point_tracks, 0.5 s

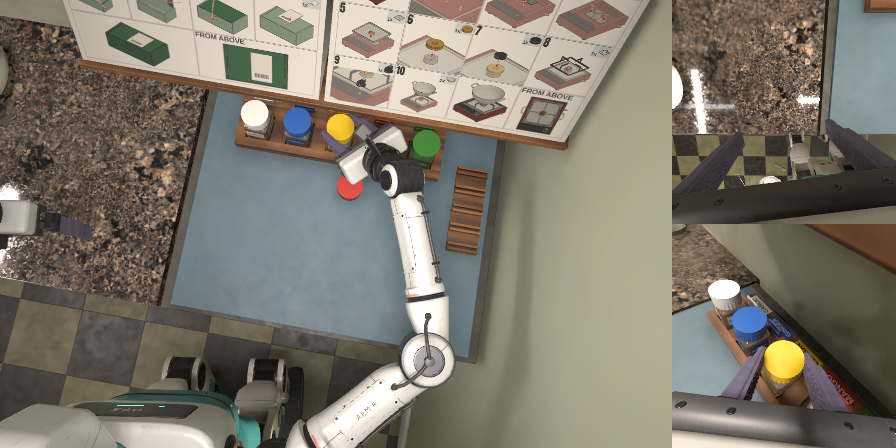R 9 -202 1069, -41 -48 77, 83 -56 9, 57. L -506 12 884, -1 15 99, 100 2 0, 128. Base. Camera 1158, 1 -15 -99
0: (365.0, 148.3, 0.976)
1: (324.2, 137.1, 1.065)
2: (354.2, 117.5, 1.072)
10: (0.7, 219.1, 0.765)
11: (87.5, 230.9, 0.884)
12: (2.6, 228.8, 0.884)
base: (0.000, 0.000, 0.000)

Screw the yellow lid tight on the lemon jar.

0: (342.7, 155.7, 0.975)
1: (323.4, 128.7, 1.070)
2: (355.1, 126.7, 1.071)
10: (0.8, 219.0, 0.765)
11: (87.5, 230.8, 0.884)
12: (2.7, 228.7, 0.884)
